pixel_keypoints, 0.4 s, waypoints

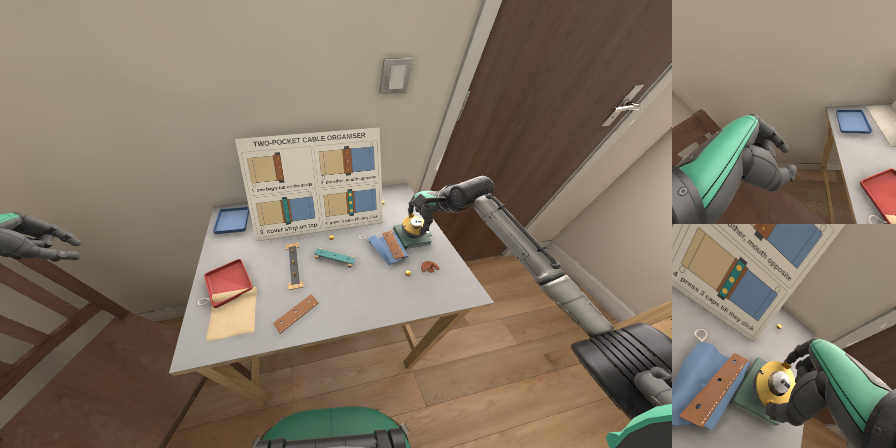R 242 -6 675, -1 68 73, -20 -72 67, 42, tips 15 9 124, 14 87 125, 7 45 63, -10 43 56, -22 42 51. L -512 46 431, 35 43 83, 56 62 -55, 11, tips 15 -28 125, 15 -65 126, 7 -44 74, -10 -40 66, -21 -39 59. Base. Camera 543, 1 -70 -71

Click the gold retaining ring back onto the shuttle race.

R591446496582503504575486490t501505500i501495500m500500500r500499500l501499501 L135493499234540503236527495t500500500i500500500m500500499r500500500l500500500 B500500500
